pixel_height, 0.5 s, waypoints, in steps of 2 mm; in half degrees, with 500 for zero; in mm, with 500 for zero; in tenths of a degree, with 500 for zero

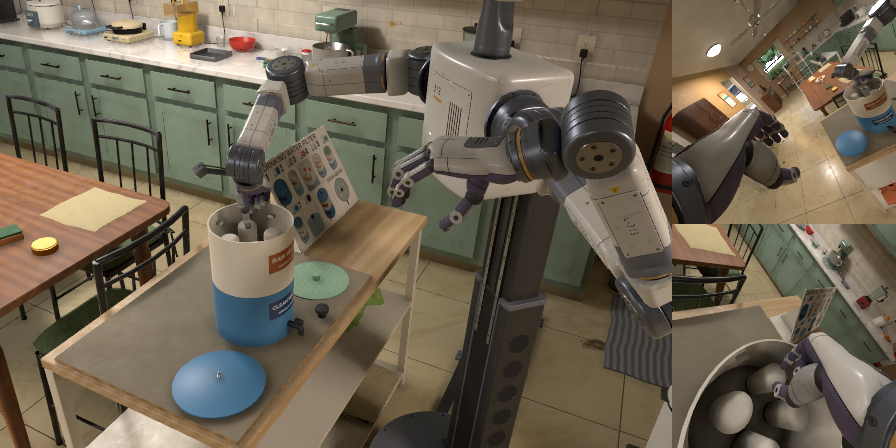R -194 690 1243, 0 100 0, -3 0 100, 11, tips 14 29 124, 15 66 125, 7 44 68, -10 41 60, -22 40 55. L 125 344 665, -37 91 17, 82 41 -39, 50, tips 15 -14 125, 21 -79 125, 4 -79 125, -13 -80 121, -27 -82 110. Base. Camera 1776, 1 49 87, 100 -3 0

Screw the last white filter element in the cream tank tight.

R246214548499418500499t500500500i500499499m500499504r500498503l500500501 L424206716500500500499t500500500i500500500m500500500r500500500l500500500 B500500500
